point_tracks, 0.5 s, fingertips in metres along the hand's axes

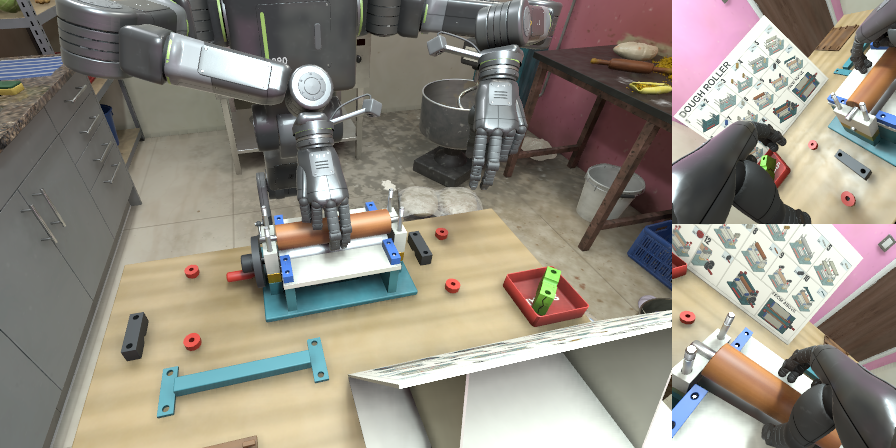R -5 7 641, 1 76 65, 21 63 -75, 60, tips 15 9 125, 24 84 125, 7 84 125, -10 40 66, -21 39 59. L 239 -100 648, 1 77 64, 13 -64 76, 87, tips 15 4 124, 23 -98 125, 6 -98 125, -10 -40 66, -21 -39 60. Base. Camera 1429, -1 -76 -64
0: (331.0, 166.6, 0.563)
1: (327.6, 212.8, 0.671)
2: (337.4, 242.8, 0.611)
3 thumb: (0.015, 0.009, 0.125)
4 index: (0.024, 0.084, 0.125)
5 middle: (0.007, 0.084, 0.125)
6 ring: (-0.010, 0.040, 0.066)
7 little: (-0.021, 0.039, 0.059)
10: (492.1, 96.5, 0.571)
11: (469.6, 149.7, 0.688)
12: (478.9, 182.1, 0.607)
13 thumb: (0.015, 0.004, 0.124)
14 index: (0.023, -0.098, 0.125)
15 middle: (0.006, -0.098, 0.125)
16 ring: (-0.010, -0.040, 0.066)
17 little: (-0.021, -0.039, 0.060)
base: (0.000, 0.000, 0.000)

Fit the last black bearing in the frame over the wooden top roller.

0: (309.0, 129.2, 0.511)
1: (308.1, 181.7, 0.628)
2: (319.6, 221.1, 0.549)
3 thumb: (0.015, -0.004, 0.125)
4 index: (0.024, 0.097, 0.125)
5 middle: (0.007, 0.097, 0.125)
10: (446.0, 142.3, 0.607)
11: (426.4, 185.2, 0.725)
12: (443.1, 220.6, 0.643)
13 thumb: (0.015, 0.005, 0.124)
